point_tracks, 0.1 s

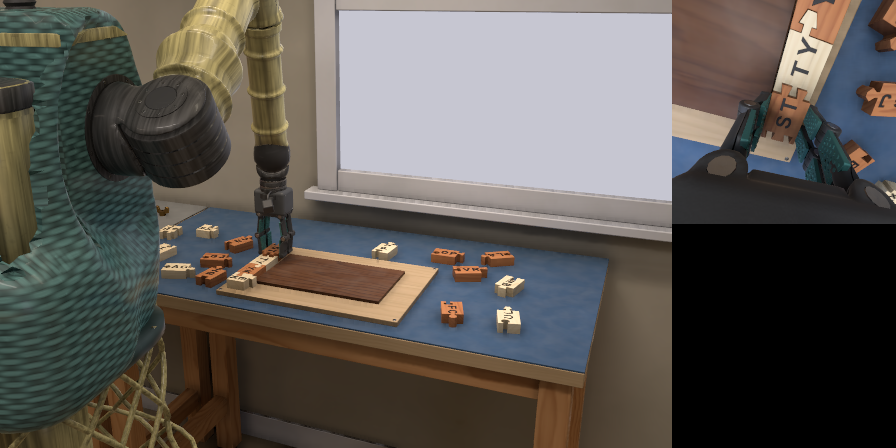R -147 55 1787, 1 94 33, -92 -12 37, 43. Base. Camera 678, -1 -95 -33
0: (272.8, 198.3, 1.748)
1: (286.1, 247.1, 1.776)
2: (263.1, 243.7, 1.799)
base: (0.000, 0.000, 0.000)

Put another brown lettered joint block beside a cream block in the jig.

0: (272.9, 200.4, 1.750)
1: (284.5, 248.9, 1.779)
2: (264.9, 245.9, 1.799)
